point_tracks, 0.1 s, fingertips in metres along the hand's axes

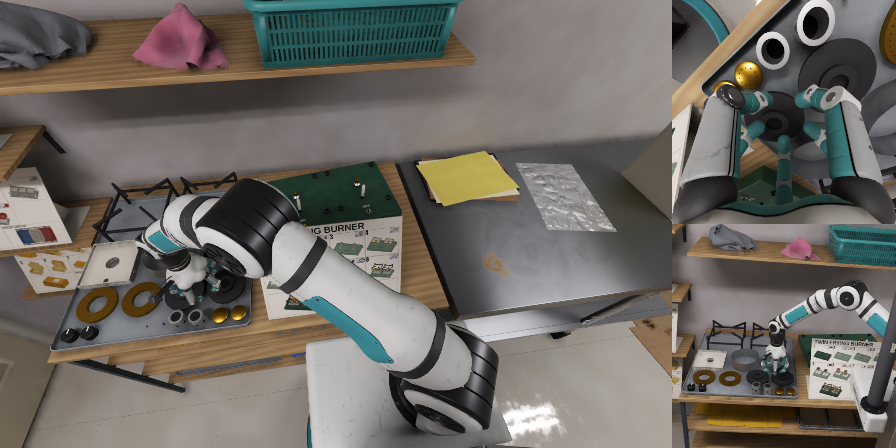R -397 184 841, 0 59 81, -15 -80 58, 53, tips 0 -35 147, 33 -11 146, 20 28 147, -20 28 146, -32 -11 147. Base. Camera 896, 0 -59 -81
0: (183.4, 266.2, 0.744)
1: (199.3, 297.0, 0.820)
2: (202.4, 274.1, 0.862)
3 thumb: (0.000, -0.035, 0.147)
4 index: (0.033, -0.011, 0.146)
5 middle: (0.020, 0.028, 0.147)
6 ring: (-0.020, 0.028, 0.146)
7 little: (-0.032, -0.011, 0.147)
base: (0.000, 0.000, 0.000)

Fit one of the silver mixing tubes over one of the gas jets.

0: (176.3, 279.1, 0.728)
1: (194.6, 309.0, 0.804)
2: (194.7, 285.7, 0.846)
3 thumb: (0.000, -0.034, 0.147)
4 index: (0.032, -0.010, 0.147)
7 little: (-0.033, -0.010, 0.146)
